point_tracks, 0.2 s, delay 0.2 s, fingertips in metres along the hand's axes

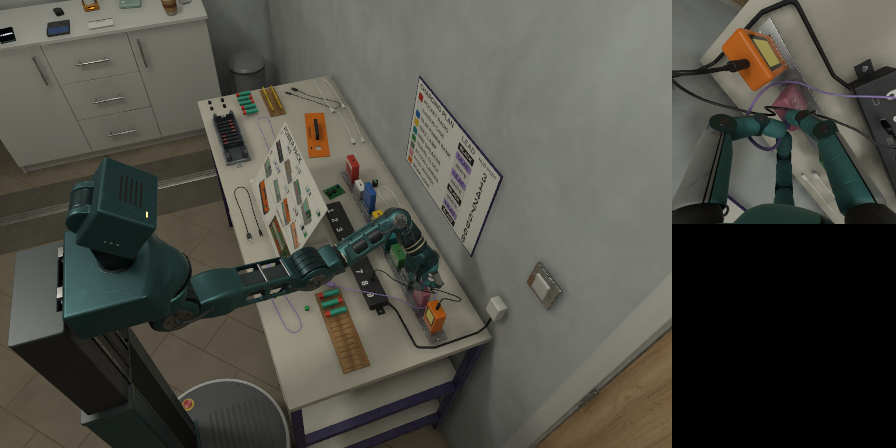R 255 172 1391, 21 66 72, -71 -41 58, 2, tips 0 -7 135, 10 6 156, -9 5 136. Base. Camera 1298, 1 -64 -77
0: (420.4, 257.2, 1.305)
1: (427.0, 284.6, 1.385)
2: (420.6, 280.9, 1.398)
3 thumb: (0.000, -0.007, 0.135)
4 index: (0.010, 0.006, 0.156)
5 middle: (-0.009, 0.005, 0.136)
base: (0.000, 0.000, 0.000)

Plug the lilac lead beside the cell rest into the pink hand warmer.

0: (420.3, 259.4, 1.314)
1: (425.9, 286.5, 1.395)
2: (420.3, 283.2, 1.407)
3 thumb: (0.000, 0.003, 0.128)
4 index: (0.001, 0.001, 0.151)
5 middle: (0.005, -0.003, 0.125)
